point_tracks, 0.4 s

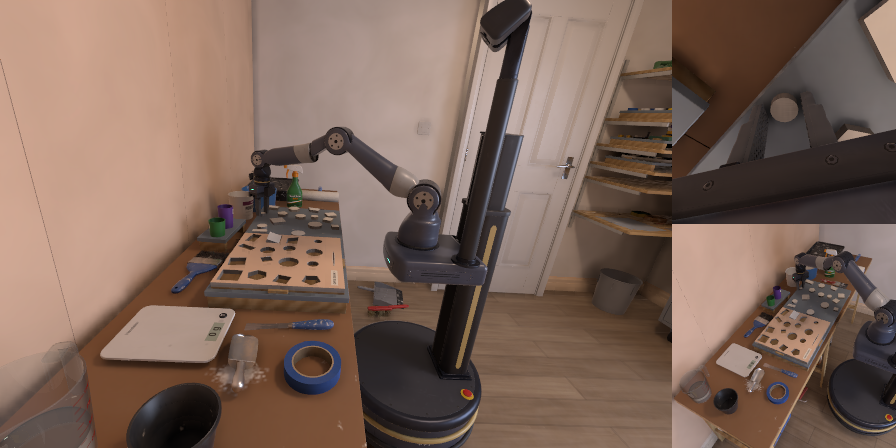R -315 -53 1316, -7 94 34, 50 -26 83, 35. Base. Camera 484, 7 -94 -34
0: (261.1, 183.0, 1.275)
1: (256.8, 212.1, 1.293)
2: (265.7, 209.1, 1.339)
base: (0.000, 0.000, 0.000)

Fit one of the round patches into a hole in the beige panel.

0: (261.3, 183.0, 1.276)
1: (258.4, 211.6, 1.301)
2: (264.5, 209.5, 1.332)
